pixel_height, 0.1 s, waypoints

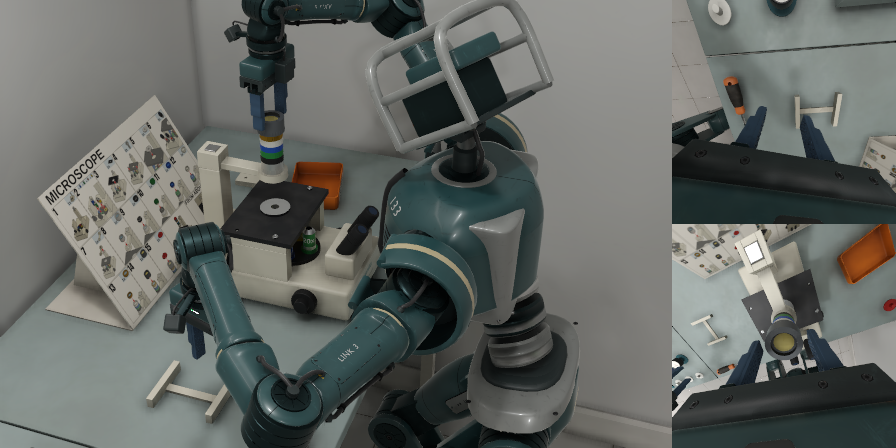R -129 800 1518, -1 100 1, 48 0 88, 62. L -201 984 1081, -1 100 0, -80 0 60, 48. Base. Camera 1161, -1 56 83, 100 1 0

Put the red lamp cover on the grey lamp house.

R269104379500500500500 L212356176500499500500 B500500500
